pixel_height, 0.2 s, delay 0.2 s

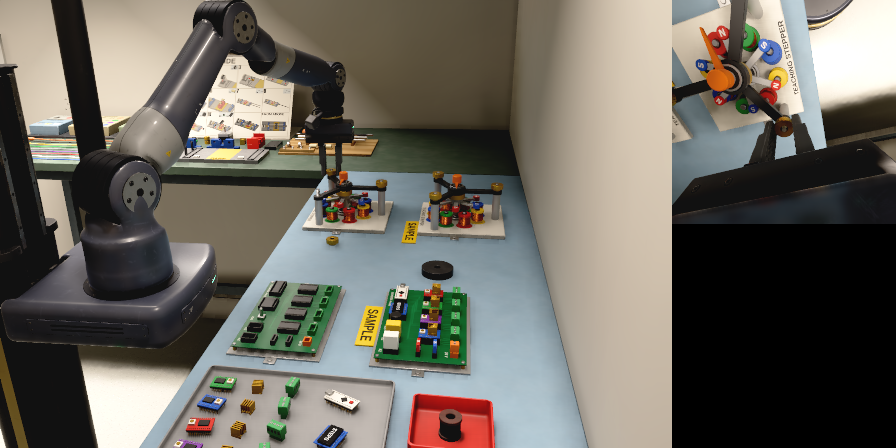R -25 449 1491, 1 100 0, -99 1 16, 24. Base. Camera 540, -1 37 93, 100 3 0

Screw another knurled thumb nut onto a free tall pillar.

R330169092500500500515 B500500500
